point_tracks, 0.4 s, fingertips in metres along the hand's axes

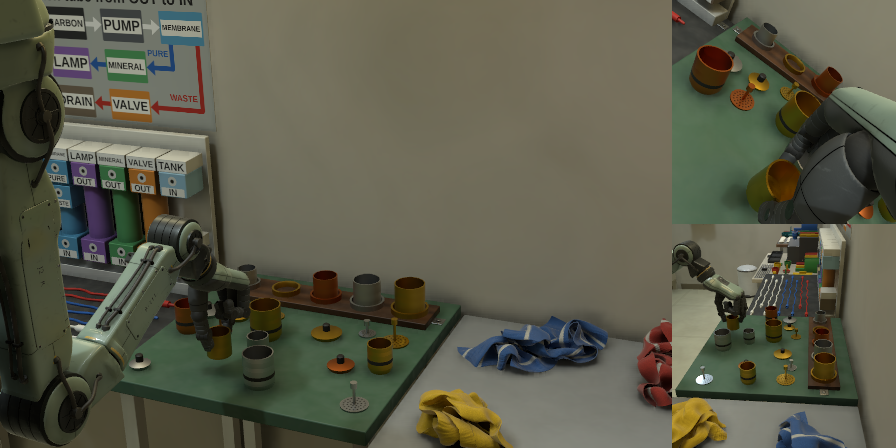R -208 193 1811, 3 93 36, 45 -34 83, 24, tips 19 25 148, 20 83 150, 8 53 83, -13 49 74. Base. Camera 895, -4 -93 -36
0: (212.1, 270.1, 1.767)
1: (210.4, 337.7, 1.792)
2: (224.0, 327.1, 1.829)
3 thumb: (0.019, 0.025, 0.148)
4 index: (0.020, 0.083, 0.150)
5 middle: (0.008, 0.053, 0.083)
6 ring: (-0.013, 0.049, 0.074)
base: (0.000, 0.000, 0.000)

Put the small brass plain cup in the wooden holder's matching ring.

0: (226.1, 231.8, 1.810)
1: (226.3, 296.8, 1.841)
2: (235.1, 290.4, 1.866)
3 thumb: (0.020, 0.039, 0.146)
4 index: (0.022, 0.070, 0.147)
5 middle: (0.009, 0.053, 0.078)
6 ring: (-0.013, 0.050, 0.070)
